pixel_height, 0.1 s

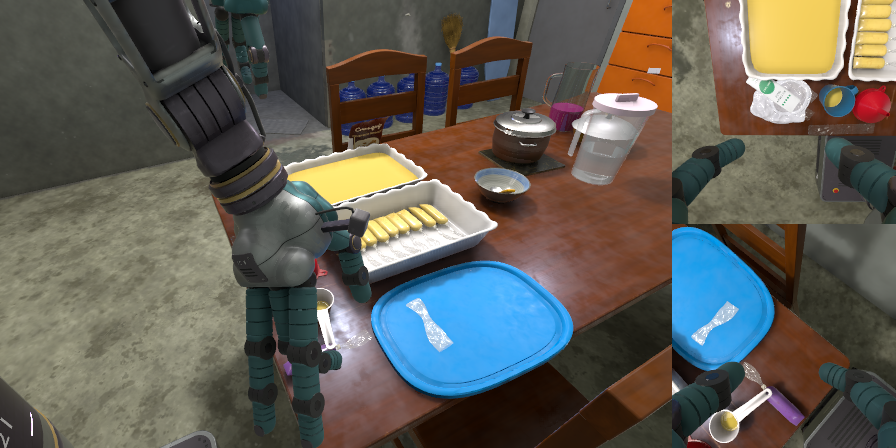R 0 434 338, 42 91 -9, -39 9 -92, 90, tips 0 -63 232, 37 161 209, 0 56 234, -37 162 209. L -210 242 918, 0 100 0, 43 0 -90, 98, tips 0 66 232, 37 -162 209, 0 -61 234, -37 -162 209. Camera 619, -2 60 80, 100 3 0

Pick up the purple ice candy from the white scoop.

R334323171496474503509t500498500i500503498m500507501r500502498 L252078376500500500502t500499500i500497497m500498500r500497497
